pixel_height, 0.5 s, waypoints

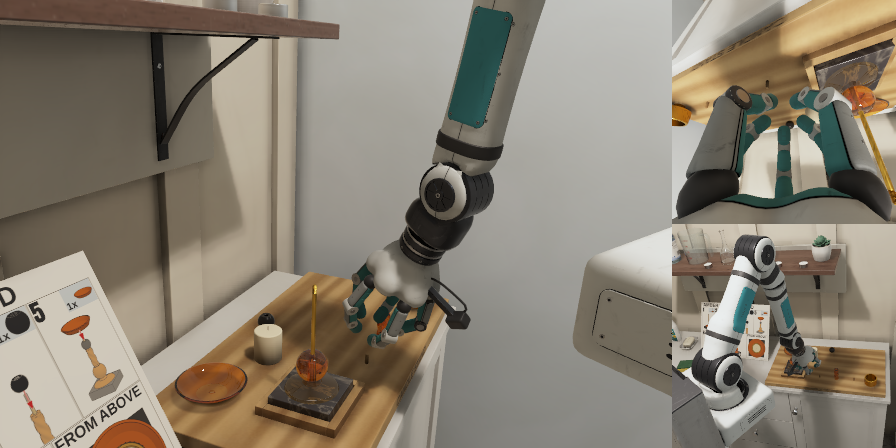R 68 387 741, -33 89 31, -92 -38 12, 34, tips 0 -26 146, 24 -8 146, 15 20 146, -15 20 146, -24 -8 146. Camera 502, 1 30 95, 100 -4 0

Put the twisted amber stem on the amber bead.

R386285127489553512501t500500500i501500500m501501500r500501500l499500500
